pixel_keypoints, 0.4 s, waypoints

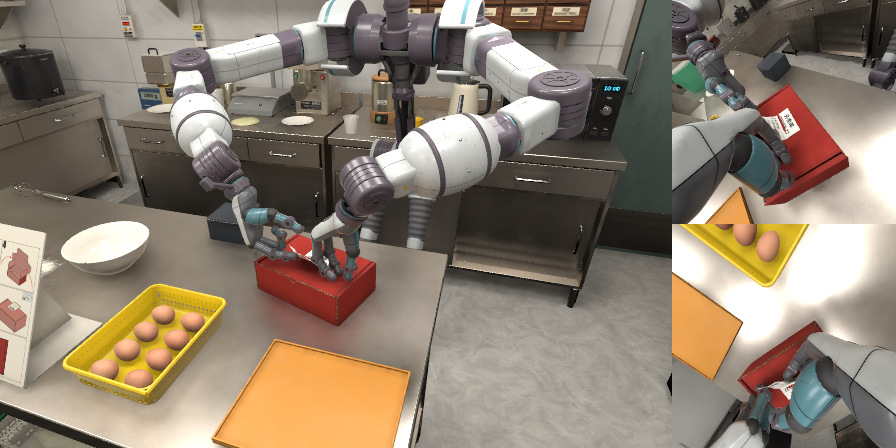R -99 41 982, 93 33 -17, -21 85 49, 33, tips 22 21 153, 22 95 155, 9 55 93. L 12 107 956, 16 90 39, 79 12 -60, 12, tips 22 -41 153, 30 -73 154, 6 -74 155. Base. Camera 1464, -2 -87 -49

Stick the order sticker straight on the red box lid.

R413495502461513511456537497t500506500i501492500m500500500 L496499501512573498498568502t500500500i499499501m500500500 B500500500
